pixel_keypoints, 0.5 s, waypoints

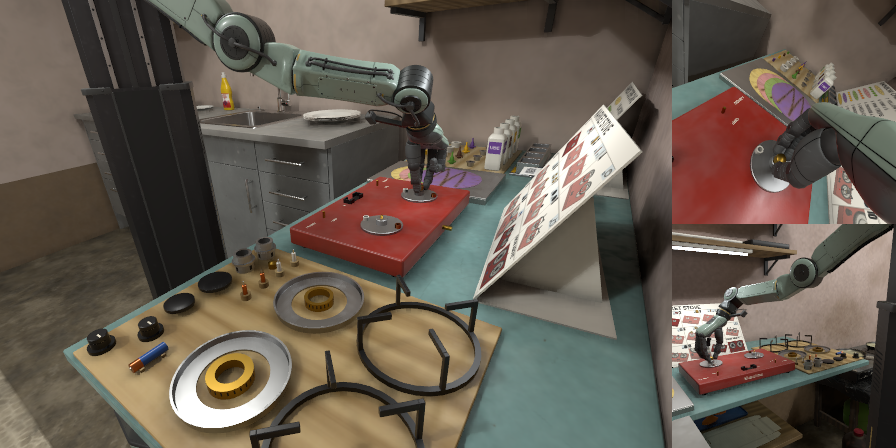R 210 -101 866, 5 90 43, 55 -38 74, 12, tips 19 40 149, 31 70 151, 8 71 151, -14 49 80. Base. Camera 373, -4 -90 -43

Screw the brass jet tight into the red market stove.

R585366500580440506585436493t502520494i498492496m500489495r500500494 B500500500
